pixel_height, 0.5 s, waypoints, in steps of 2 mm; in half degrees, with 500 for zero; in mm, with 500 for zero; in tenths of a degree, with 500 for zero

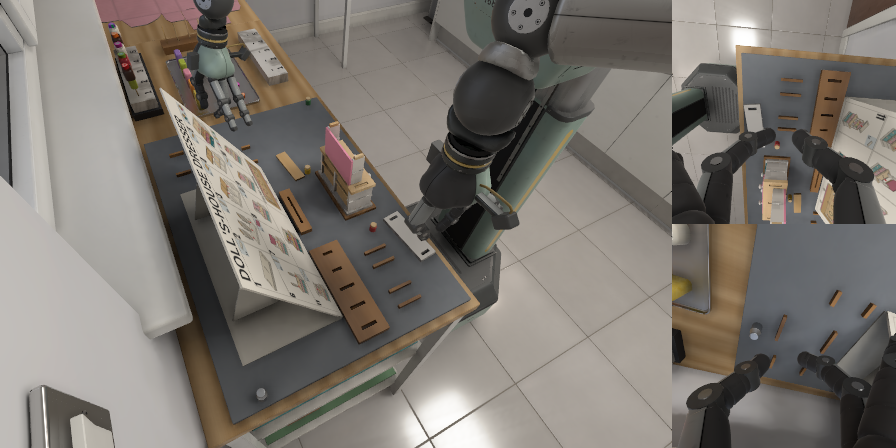R -266 559 728, -20 96 -17, 77 5 -64, 27, tips 0 -23 145, 23 101 131, 0 21 147, -23 102 129. L 172 461 329, 0 100 0, -89 0 -46, 16, tips 0 17 145, 23 -102 129, 0 -16 147, -23 -103 129. Base. Camera 1471, 4 81 58, 100 -5 0

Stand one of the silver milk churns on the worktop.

R194114436489526503501t500500500i500503497m500500500r500500500 L433227505500500500499t500500500i500501501m500500500r500500500 B500500500
